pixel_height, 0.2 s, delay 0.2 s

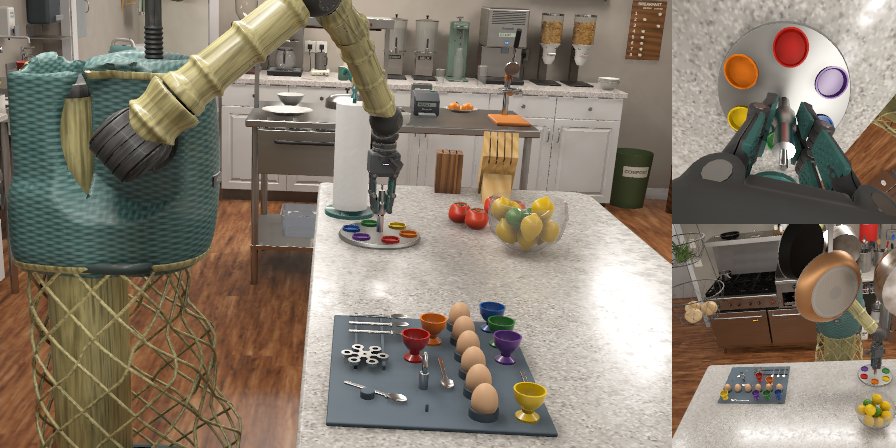R 144 571 2175, 0 100 1, -99 0 -14, 25. Base. Camera 665, 1 28 96, 100 -4 0

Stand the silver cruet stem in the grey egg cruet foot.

R381204095500407500511 B500500500
